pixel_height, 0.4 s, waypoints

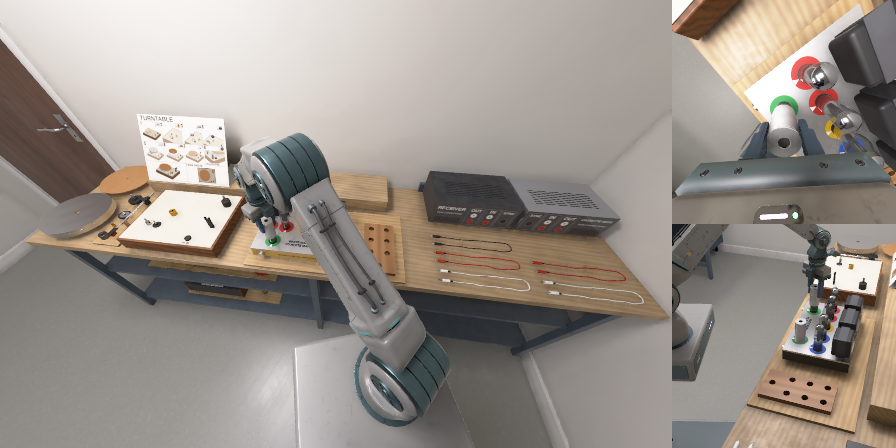R -246 603 536, 0 100 0, 61 0 79, 40. Base. Head -10 48. Camera 759, 0 74 67, 100 0 0

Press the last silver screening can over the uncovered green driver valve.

R267226147500500500489 B500500500
